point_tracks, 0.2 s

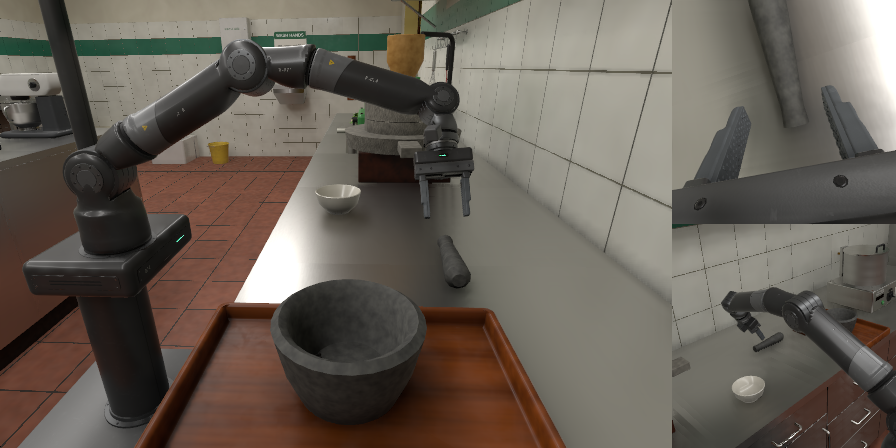R 218 -25 769, 3 99 -16, -99 6 15, 64. Camera 1219, -2 -93 -37
0: (440.8, 151.8, 0.788)
1: (467.5, 208.8, 0.763)
2: (423.7, 211.5, 0.776)

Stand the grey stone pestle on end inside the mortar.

0: (448.1, 164.5, 0.767)
1: (471.4, 225.3, 0.745)
2: (426.6, 224.9, 0.756)
